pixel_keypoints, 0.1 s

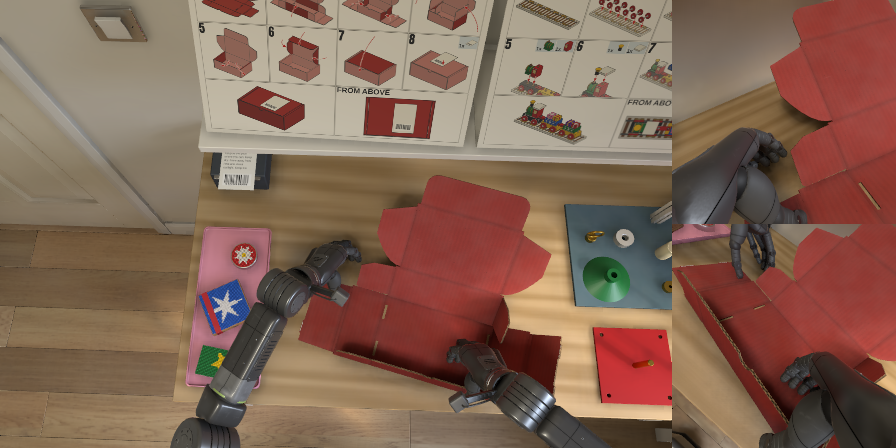R 243 304 1096, -15 55 82, -15 -84 53, 67, tips 16 4 125, 21 87 126, 5 85 124, -13 83 121, -27 86 109. L 29 110 1170, 42 41 81, -29 90 -32, 70, tips 15 -4 124, 21 -89 125, 4 -89 125, -12 -90 121, -27 -90 109. Base. Camera 1163, -1 -33 -94

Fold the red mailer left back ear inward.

R643696508627764504615696508t498502501i500501500m499503501r500501500l500500500 L501562494516624495529560496t500500500i500500500m500501500r500500500l500498499 B500500500
